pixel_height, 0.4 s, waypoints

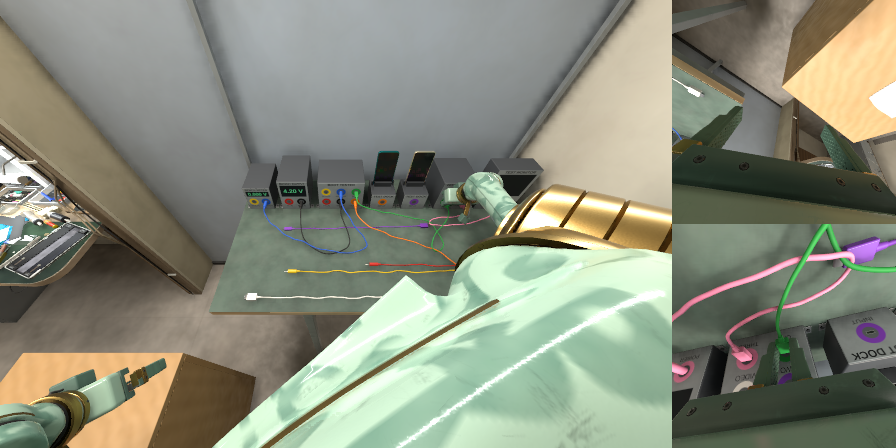R 419 608 587, 0 86 51, -100 0 1, 16. L -398 516 30, -19 91 36, -88 1 -48, 110. Base. Head -40 51. Camera 660, 0 78 63, 100 0 0

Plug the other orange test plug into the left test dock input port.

R447203053500500500514 L123383144 B500500500
